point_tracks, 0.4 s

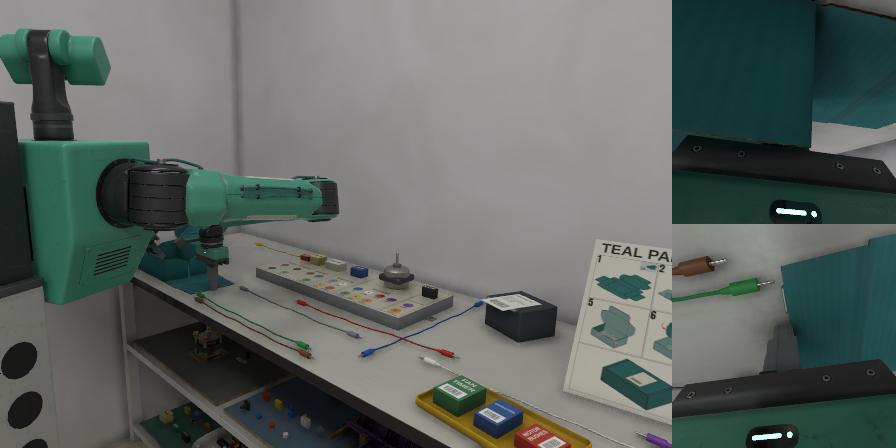R -362 182 1437, -1 98 19, -69 -15 71, 0. L -623 111 1737, 41 72 55, -69 -15 71, 3. Base. Camera 1254, 1 -98 -19
0: (210.8, 245.3, 1.414)
1: (213.9, 285.7, 1.430)
2: (210.4, 284.1, 1.444)
10: (138.5, 230.1, 1.670)
11: (158.6, 253.5, 1.745)
12: (161.3, 254.8, 1.729)
base: (0.000, 0.000, 0.000)

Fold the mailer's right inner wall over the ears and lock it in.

0: (210.8, 245.6, 1.415)
1: (213.8, 286.0, 1.431)
2: (210.3, 284.3, 1.445)
10: (138.4, 230.4, 1.671)
11: (158.6, 254.0, 1.745)
12: (161.1, 255.1, 1.731)
base: (0.000, 0.000, 0.001)
